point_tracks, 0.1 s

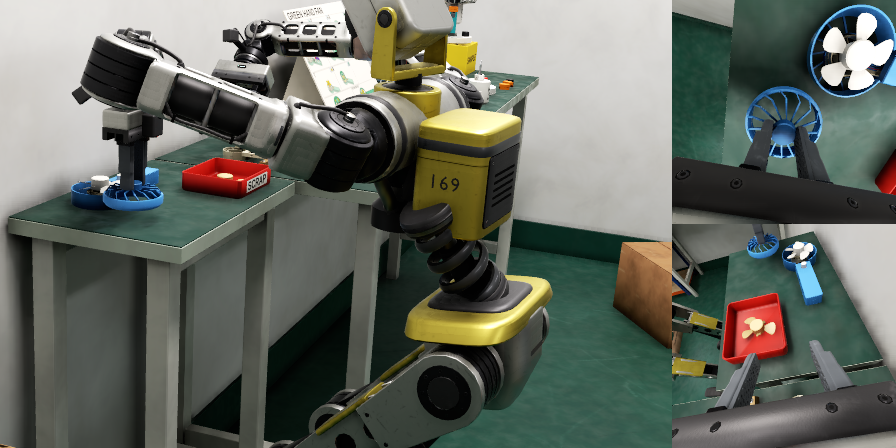R -213 -210 2029, -30 81 -51, -94 -16 30, 60. L -326 -71 1685, -6 96 29, 33 -25 91, 26. Base. Camera 1300, 6 -96 -29
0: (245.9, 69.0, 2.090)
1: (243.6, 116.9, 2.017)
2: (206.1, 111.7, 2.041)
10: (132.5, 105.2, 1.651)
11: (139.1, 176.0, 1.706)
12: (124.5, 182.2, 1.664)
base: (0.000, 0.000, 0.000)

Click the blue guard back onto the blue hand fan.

0: (245.9, 69.1, 2.091)
1: (243.7, 117.0, 2.017)
2: (206.2, 111.8, 2.041)
10: (126.2, 87.4, 1.658)
11: (131.6, 159.1, 1.709)
12: (120.0, 163.5, 1.676)
